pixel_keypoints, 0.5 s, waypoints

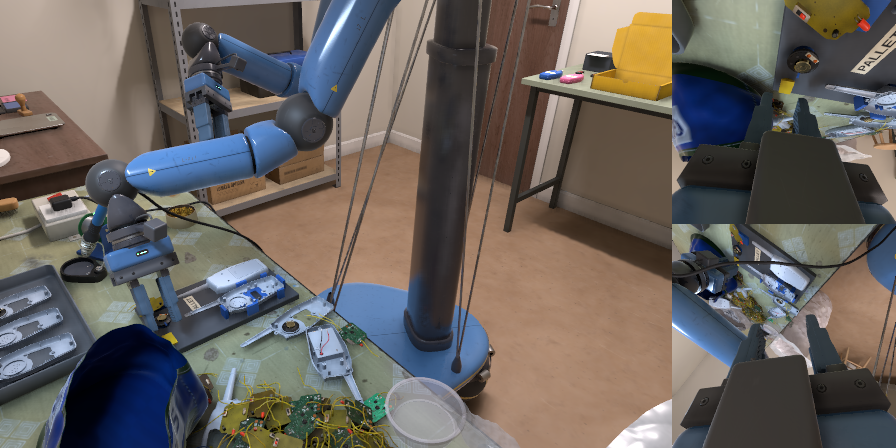R -241 -167 961, 19 96 -21, 34 14 93, 50. L -271 148 755, 33 94 5, 78 -30 54, 27. Base. Camera 552, 0 -87 -49

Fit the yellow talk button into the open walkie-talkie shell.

R329333467297406464333425443 L307530454341626504312644504 B500500500
